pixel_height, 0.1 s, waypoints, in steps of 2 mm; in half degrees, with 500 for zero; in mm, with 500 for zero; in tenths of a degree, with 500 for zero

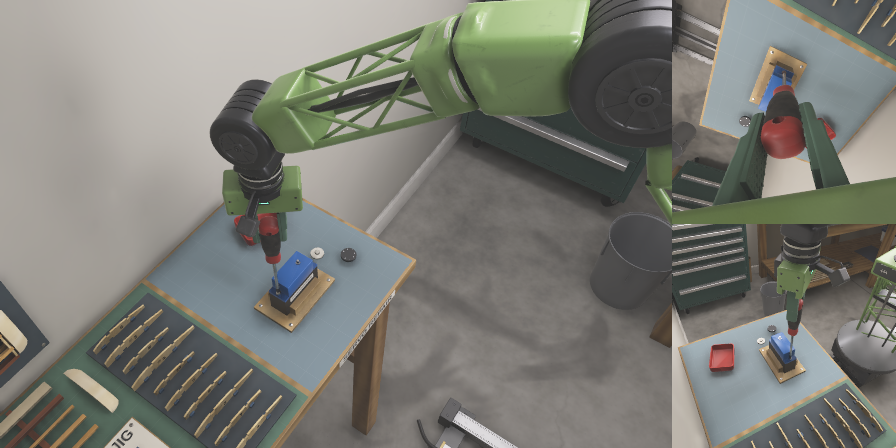R -111 797 596, 0 100 -1, -100 0 -7, 31. Base. Camera 1886, -1 79 62, 100 1 0

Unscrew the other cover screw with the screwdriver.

R269236545500523500469 B500500500
